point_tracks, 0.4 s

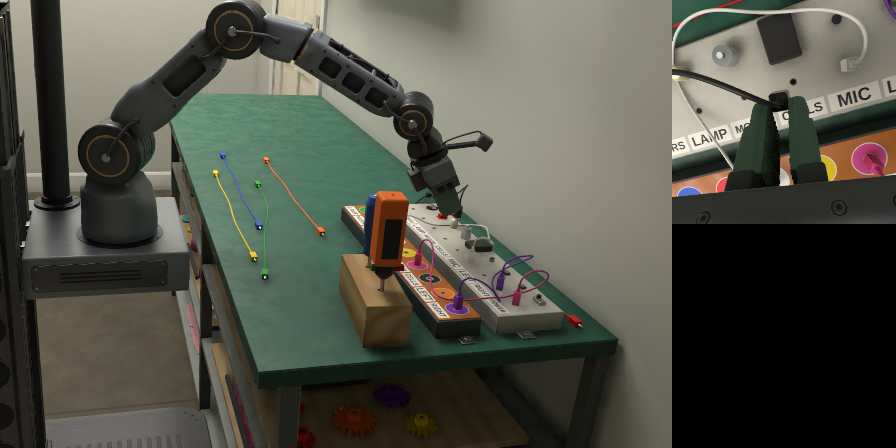R 210 -35 1394, 39 83 40, 15 38 -91, 11. Base. Camera 576, 8 -93 -36
0: (426.0, 148.3, 1.346)
1: (445.7, 201.4, 1.409)
2: (450.4, 207.2, 1.380)
base: (0.000, 0.000, 0.000)

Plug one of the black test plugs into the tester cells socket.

0: (425.2, 174.6, 1.359)
1: (447.2, 226.5, 1.416)
2: (450.2, 230.6, 1.398)
